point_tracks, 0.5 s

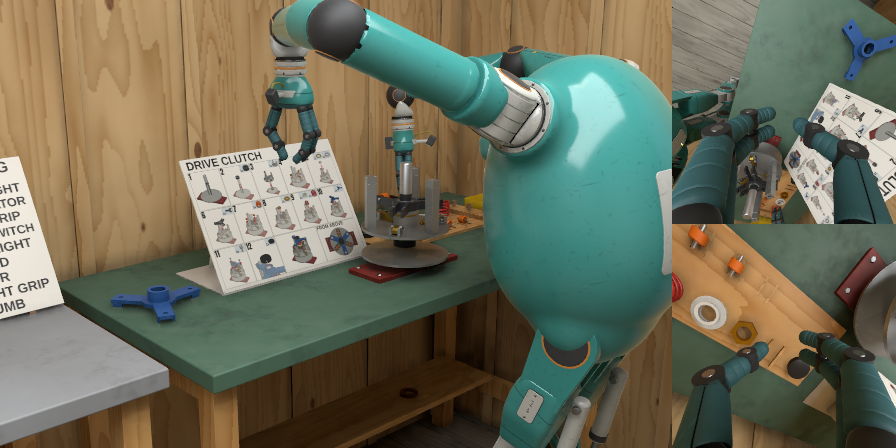R 180 -92 2147, 7 99 13, -14 14 -98, 33, tips 0 -26 146, 12 24 147, -12 24 147. L -84 -134 1597, 0 96 27, -88 -12 45, 19, tips 0 19 145, 12 -17 147, -12 -17 147. Base. Camera 604, -1 -96 -26
0: (402.4, 139.8, 2.132)
1: (406.1, 185.9, 2.173)
2: (404.8, 187.9, 2.121)
3: (0.000, -0.026, 0.146)
4: (0.012, 0.024, 0.147)
5: (-0.012, 0.024, 0.147)
10: (289.6, 88.9, 1.564)
11: (282.0, 151.5, 1.606)
12: (299.6, 153.3, 1.588)
13: (0.000, 0.019, 0.145)
14: (0.012, -0.017, 0.147)
15: (-0.012, -0.017, 0.147)
base: (0.000, 0.000, 0.000)

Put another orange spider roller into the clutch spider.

0: (445.2, 156.7, 2.172)
1: (447.8, 200.0, 2.224)
2: (441.0, 204.1, 2.178)
4: (0.012, 0.025, 0.147)
10: (289.8, 88.9, 1.564)
11: (282.1, 151.6, 1.606)
12: (299.8, 153.4, 1.588)
15: (-0.012, -0.018, 0.147)
